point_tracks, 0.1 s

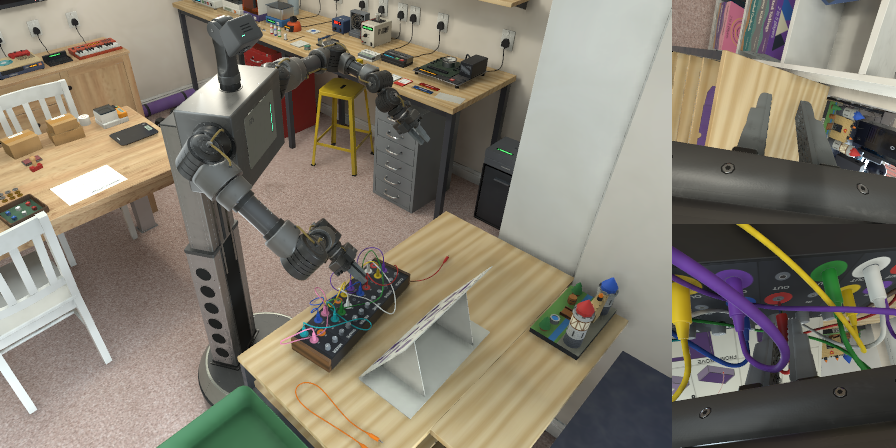R 93 182 1742, 71 68 16, 38 -57 73, 10. L 339 -325 2005, 69 67 28, 53 -21 -82, 24. Base. Camera 2115, -2 -79 -62
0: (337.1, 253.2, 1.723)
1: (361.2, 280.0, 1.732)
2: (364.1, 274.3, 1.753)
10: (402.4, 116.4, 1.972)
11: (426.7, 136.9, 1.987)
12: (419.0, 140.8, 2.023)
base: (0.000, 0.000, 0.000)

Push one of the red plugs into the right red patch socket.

0: (337.2, 254.4, 1.726)
1: (361.7, 280.3, 1.739)
2: (363.7, 276.4, 1.753)
10: (402.4, 116.4, 1.972)
11: (426.7, 136.8, 1.987)
12: (419.0, 140.8, 2.023)
